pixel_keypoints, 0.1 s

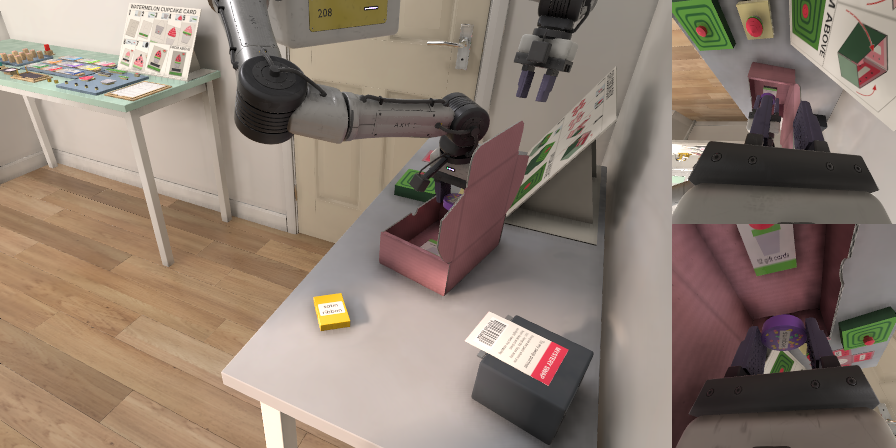R 237 -51 896, 14 74 66, -73 -37 57, 50. L 393 -260 913, -18 91 36, 74 37 -57, 29. Base. Camera 1352, 0 -84 -54

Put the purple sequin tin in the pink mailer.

R623384504634469506606453502 L715209500706308500682301500 B500500500
